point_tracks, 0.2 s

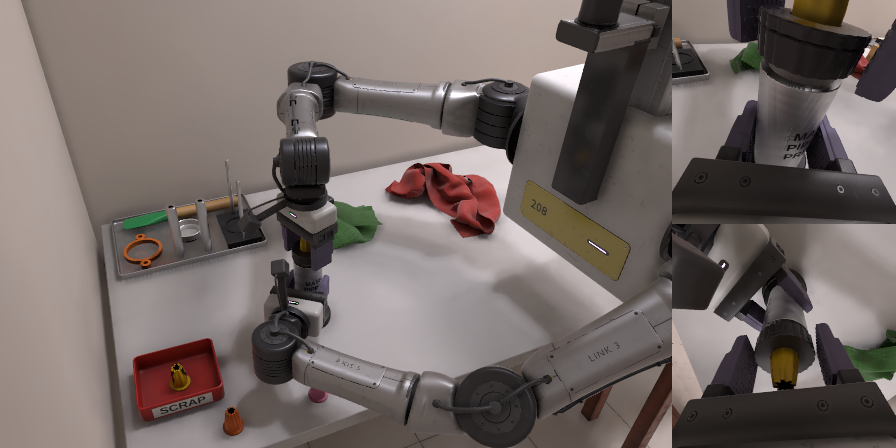R -48 45 937, 0 81 58, -68 -43 60, 61. L -49 108 984, 25 -51 83, 97 15 -20, 49. Base. Camera 742, 1 -81 -58
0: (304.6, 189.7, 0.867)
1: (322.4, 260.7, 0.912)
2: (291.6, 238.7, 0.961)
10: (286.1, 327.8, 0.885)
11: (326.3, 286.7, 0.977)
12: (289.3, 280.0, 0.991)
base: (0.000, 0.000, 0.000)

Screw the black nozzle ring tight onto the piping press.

0: (304.5, 189.8, 0.867)
1: (319.4, 257.4, 0.919)
2: (294.0, 241.6, 0.954)
10: (286.2, 327.7, 0.885)
11: (323.5, 286.0, 0.978)
12: (292.1, 280.4, 0.990)
